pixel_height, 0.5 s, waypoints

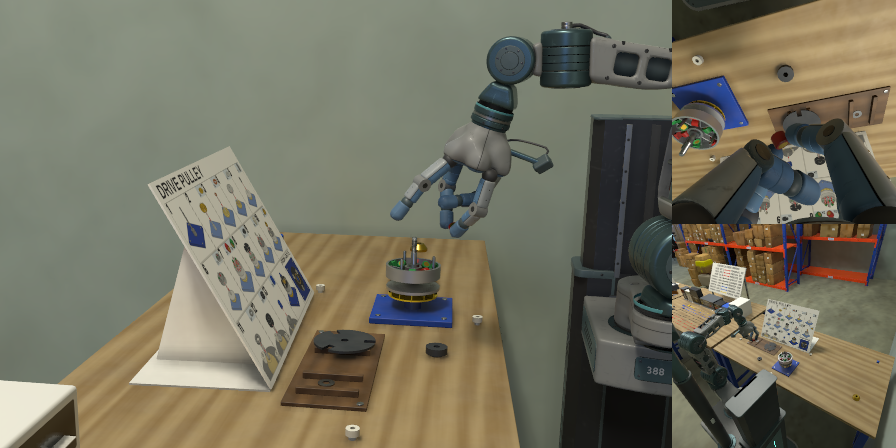R 186 250 1213, -28 95 11, -89 -21 -41, 53, tips 0 29 121, 15 0 159, 0 100 154, -15 0 159. Base. Camera 473, 0 21 98, 100 -1 0

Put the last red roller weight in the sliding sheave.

R413229189558430484499t500500500i494500497m500500500r506500498 B500500500
